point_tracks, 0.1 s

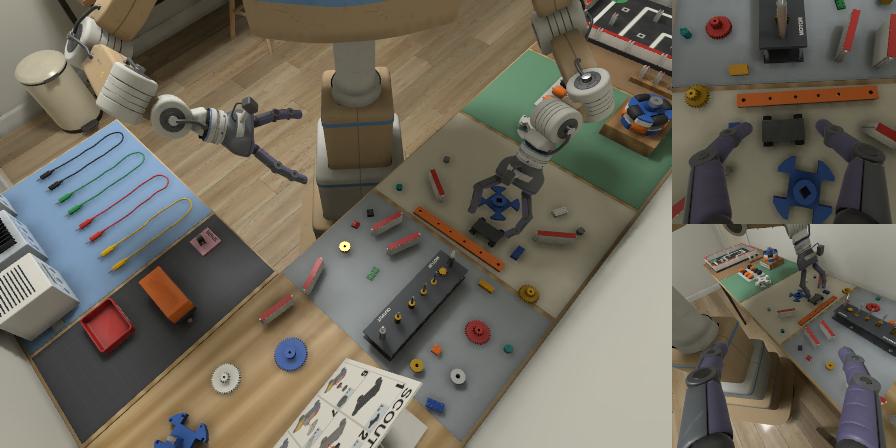R -74 -153 833, 86 12 49, 10 92 -38, 126, tips 0 -74 146, 0 74 147. L 335 -10 923, -30 77 56, -71 -57 41, 74, tips 0 46 146, 0 -45 147. Base. Camera 865, -8 -52 -85
0: (236.7, 130.8, 0.774)
1: (294.6, 113.7, 0.862)
2: (299.3, 177.5, 0.805)
3: (0.000, -0.074, 0.146)
4: (0.000, 0.074, 0.147)
10: (520.8, 171.7, 0.856)
11: (472.2, 206.3, 0.942)
12: (509.7, 231.3, 0.903)
13: (0.000, 0.046, 0.146)
14: (0.000, -0.045, 0.147)
base: (0.000, 0.000, 0.000)

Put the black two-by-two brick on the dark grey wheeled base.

0: (236.8, 130.8, 0.774)
1: (294.7, 113.7, 0.862)
2: (299.4, 177.5, 0.805)
10: (516.3, 166.6, 0.848)
11: (472.1, 205.3, 0.929)
12: (501.8, 224.1, 0.899)
13: (0.000, 0.035, 0.134)
14: (0.000, -0.033, 0.133)
